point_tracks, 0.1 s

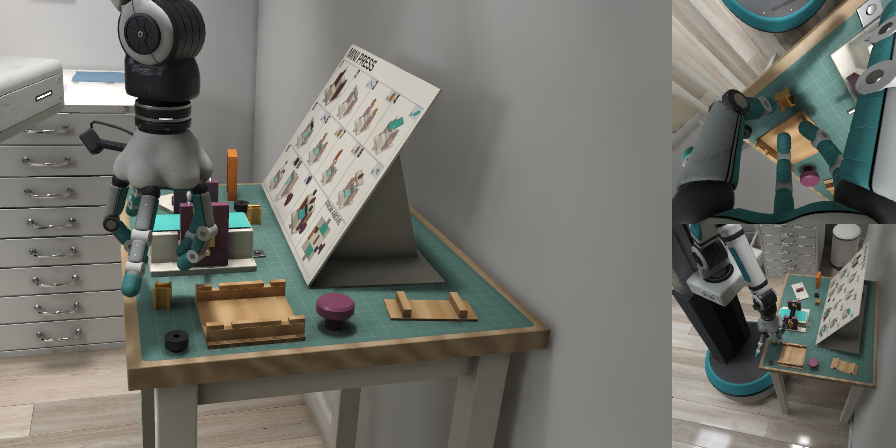R -199 34 831, -8 93 36, 97 -2 25, 36, tips 0 -26 147, 113 -37 129, 15 22 146, -15 21 146, -111 -36 131. Base. Camera 411, 7 -93 -35
0: (162.7, 152.5, 0.788)
1: (138.5, 253.1, 0.824)
2: (188.5, 251.7, 0.838)
3: (0.000, -0.026, 0.147)
4: (0.113, -0.037, 0.129)
5: (0.015, 0.022, 0.146)
6: (-0.015, 0.021, 0.146)
7: (-0.111, -0.036, 0.131)
base: (0.000, 0.000, 0.000)

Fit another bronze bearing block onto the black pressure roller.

0: (162.7, 156.5, 0.789)
1: (138.7, 257.0, 0.825)
2: (188.5, 255.3, 0.839)
4: (0.112, -0.037, 0.130)
7: (-0.113, -0.037, 0.129)
